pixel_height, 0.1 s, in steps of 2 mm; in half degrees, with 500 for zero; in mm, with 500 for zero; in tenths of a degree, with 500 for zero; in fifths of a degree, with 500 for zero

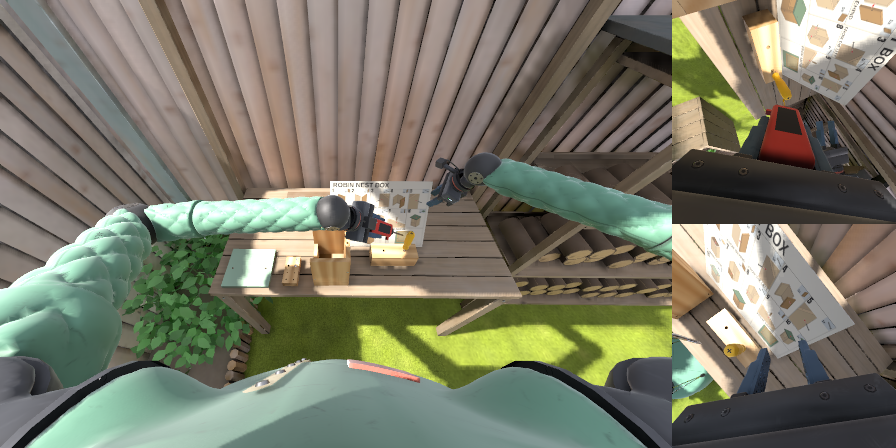R 346 580 563, -24 90 36, 46 -22 86, 40. L 132 563 419, 69 67 28, 21 -55 81, 42. Base. Head 0 52. Camera 1643, 0 79 61, 100 0 0

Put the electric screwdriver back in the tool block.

R432197532 L382225536487489520490
